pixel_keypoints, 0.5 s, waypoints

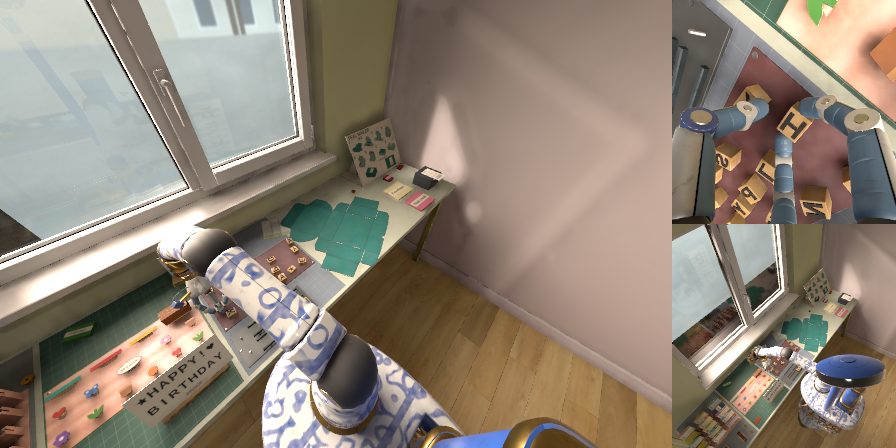R -403 286 775, 33 84 43, -69 -9 72, 34, tips 0 -25 146, 21 12 146, -22 12 146. Base. Head -46 44. Camera 1537, 0 -72 -69

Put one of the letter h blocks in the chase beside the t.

R363583498385625503381618493t500497502i501499501m500499501 B500500500
